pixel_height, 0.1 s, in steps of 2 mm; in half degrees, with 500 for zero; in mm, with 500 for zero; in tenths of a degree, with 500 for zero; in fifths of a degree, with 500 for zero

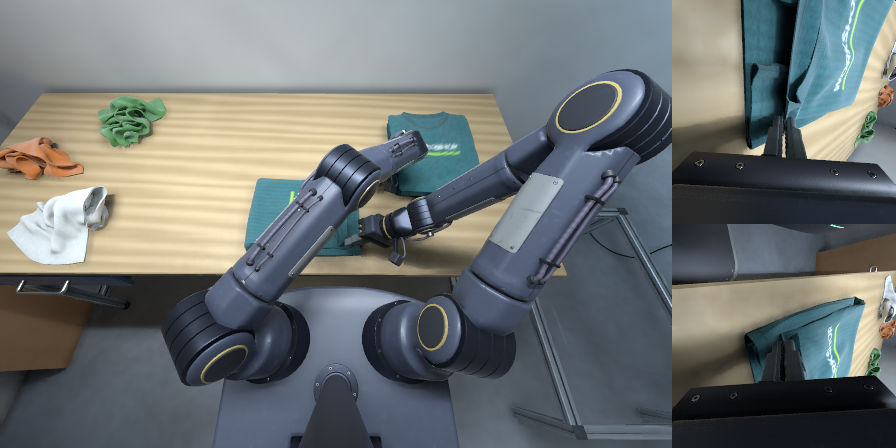R 40 660 276, -71 71 0, -71 -71 1, 3. L 38 660 477, -71 71 0, -71 -71 0, 4. Base. Head 0 63. Camera 1492, 0 89 45, 100 0 0

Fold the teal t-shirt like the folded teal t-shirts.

R351242416500500500497 L348182417500500500496 B500500500
